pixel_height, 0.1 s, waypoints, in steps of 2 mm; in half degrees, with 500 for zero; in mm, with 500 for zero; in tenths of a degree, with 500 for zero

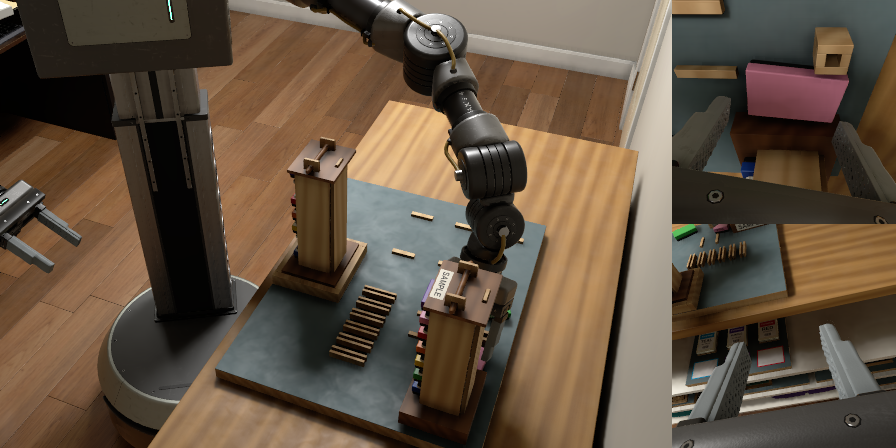R -429 747 828, 82 48 -33, -37 -1 -93, 56. L 196 868 753, -17 94 -30, 81 -3 -58, 82. Base. Camera 1756, 0 64 77, 100 0 0

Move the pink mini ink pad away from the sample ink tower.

R058250505501501500500 L463345442502486503500
